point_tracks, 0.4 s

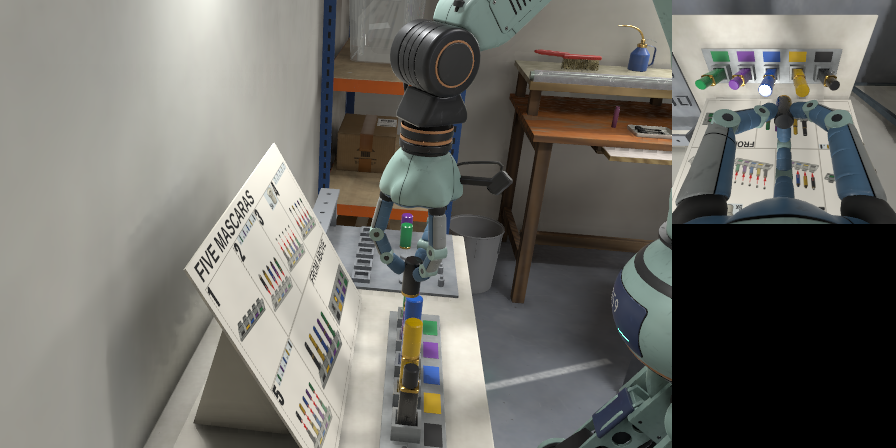R 95 49 809, -4 91 42, -60 32 -74, 17, tips 0 -17 146, 15 8 146, -14 8 146. Base. Camera 559, 4 -91 -41
0: (421.5, 171.5, 0.758)
1: (419.6, 257.7, 0.822)
2: (404.4, 268.5, 0.795)
3: (0.000, -0.017, 0.146)
4: (0.015, 0.008, 0.146)
5: (-0.014, 0.008, 0.146)
base: (0.000, 0.000, 0.000)

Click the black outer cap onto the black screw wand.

0: (422.9, 202.6, 0.684)
1: (416.9, 297.7, 0.742)
2: (406.9, 305.5, 0.726)
3: (0.000, -0.005, 0.140)
4: (-0.002, -0.001, 0.137)
5: (0.002, -0.001, 0.136)
